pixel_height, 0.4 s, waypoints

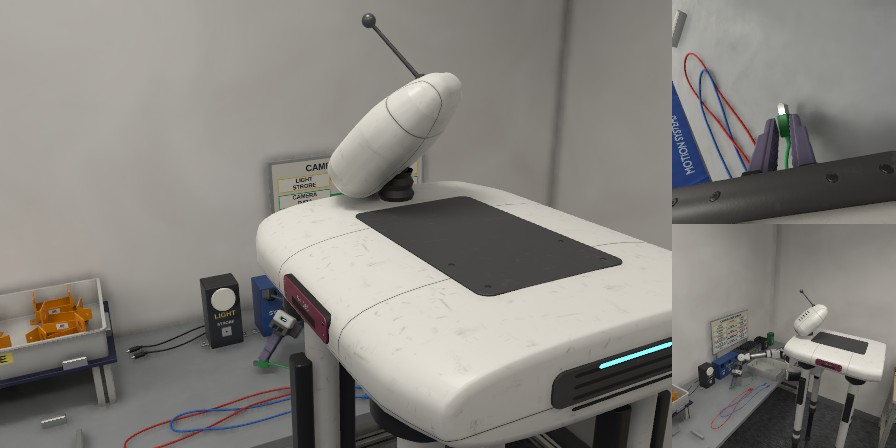R -204 793 1330, -54 76 -35, 9 47 88, 14. Base. Camera 838, -1 32 95, 100 3 0

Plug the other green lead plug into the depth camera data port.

R266340082515509497496 B500500500
